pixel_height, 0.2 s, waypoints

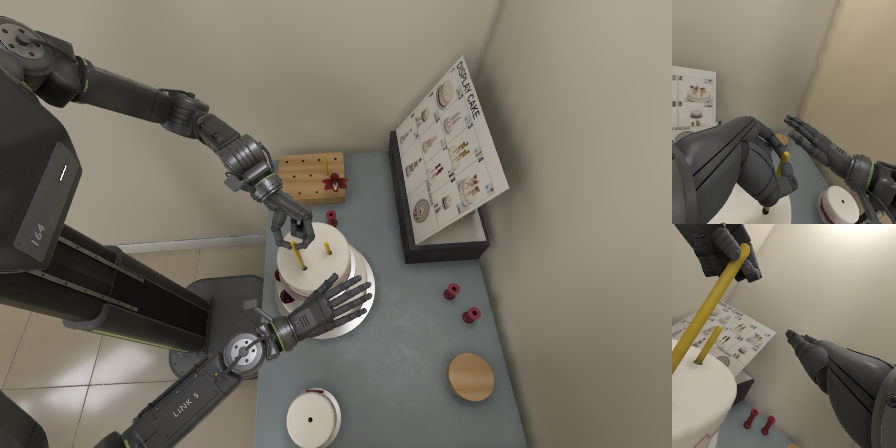R -45 655 170, 51 74 44, 73 -64 23, 25, tips 46 87 63, 23 121 81, 4 128 86, -15 122 82, -34 103 71. L -120 569 241, -3 58 -81, -100 -2 3, 0, tips 15 -29 90, 16 -45 91, 5 -38 53, -9 -35 48, -17 -32 45. Base. Camera 953, -6 89 46, 100 7 0

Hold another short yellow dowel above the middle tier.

R335299303498499497499t500500500i500500500r500500500l500499500 L294250384t501494498i501506497m500500500r500500499l501500500 B500500500
